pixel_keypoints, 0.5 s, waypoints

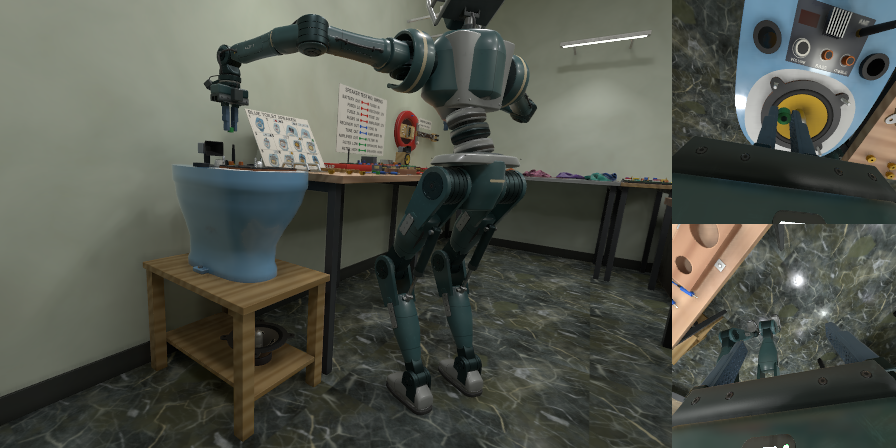R 556 -440 1564, -5 98 17, 91 -3 42, 110. L -338 -310 1083, -4 98 18, 60 -12 79, 17. Base. Camera 846, 5 -98 -18

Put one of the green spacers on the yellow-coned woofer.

R621317500607355500628359500 L388316499391374492385374505 B500500500
